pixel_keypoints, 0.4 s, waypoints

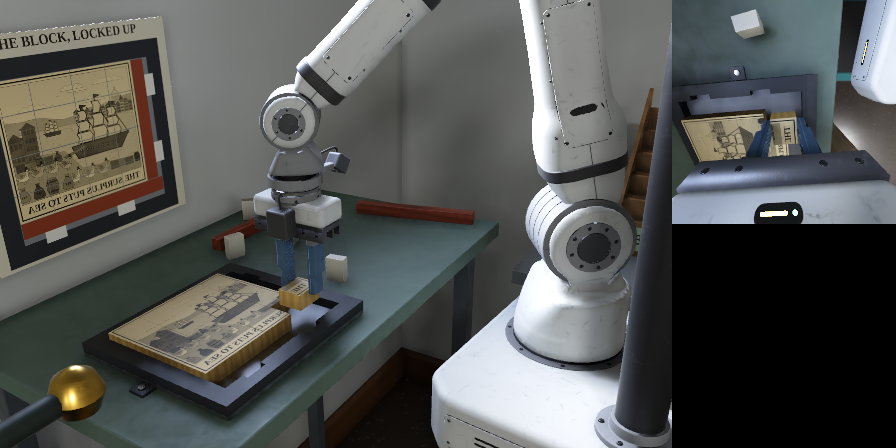R -46 76 888, 4 93 37, 83 18 -53, 35. Base. Camera 461, -4 -93 -37

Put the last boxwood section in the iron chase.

R460461501452580499480591504 B500500500
